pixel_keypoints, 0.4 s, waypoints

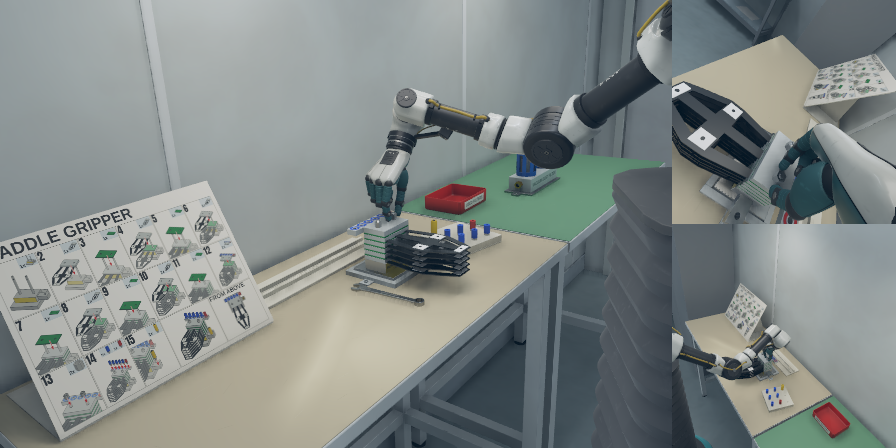R 126 -24 1310, 7 94 33, -61 30 -73, 10, tips 15 29 124, 15 65 126, 6 43 73, -10 40 65, -21 38 58. Base. Camera 1394, -7 -94 -33

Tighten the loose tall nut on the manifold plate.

R554403499556478504554486495t500501500i500500500m500500500r500500500l500500501 B500500500
